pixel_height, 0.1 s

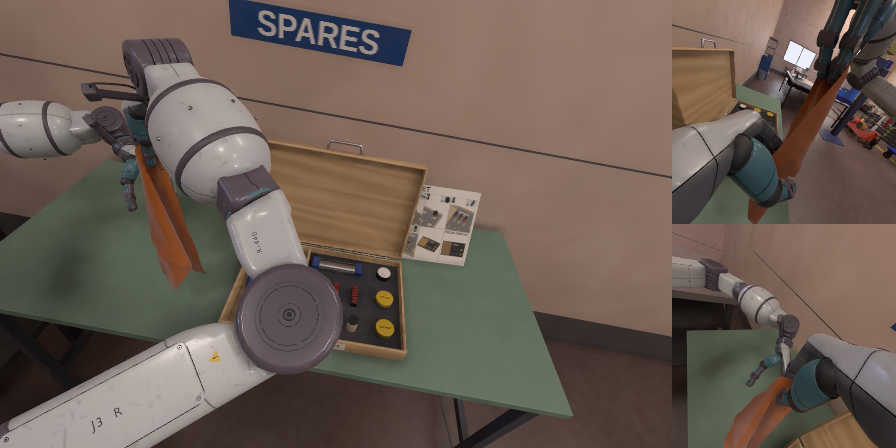R -356 411 609, -7 100 -5, -58 0 81, 0, tips 20 51 154, 30 63 155, 8 61 155. L -423 581 641, 8 57 -82, -100 0 -10, 33, tips 22 -31 153, 30 -84 154, 6 -85 154. Base. Camera 928, 9 67 74, 99 -13 0

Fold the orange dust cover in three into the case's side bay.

R148156517500500500501t506541480i498473487m499486493 Lt500500500i500500500m500500500 B500500500
